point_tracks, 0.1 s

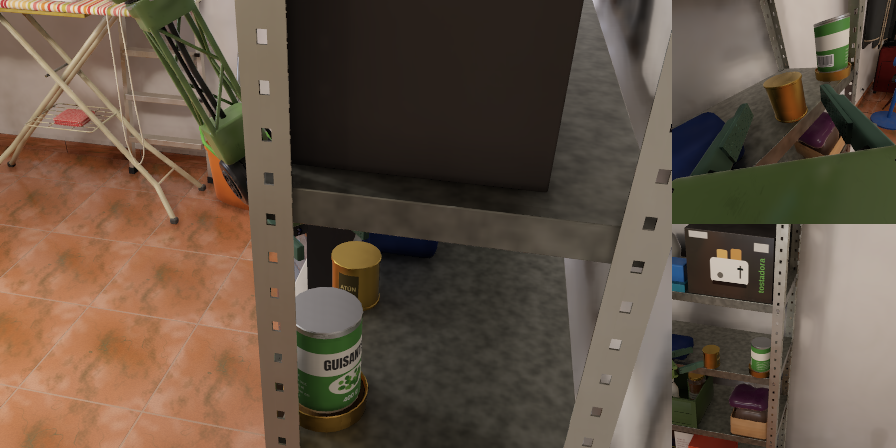R -7 21 940, 51 45 -73, -86 26 -44, 91. Camera 564, 1 -85 -52
0: (289.1, 201.1, 1.028)
1: (364.2, 227.9, 0.964)
2: (293.7, 250.2, 0.916)

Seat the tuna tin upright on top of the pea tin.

0: (290.8, 206.2, 1.021)
1: (367.5, 232.9, 0.959)
2: (297.5, 256.3, 0.909)
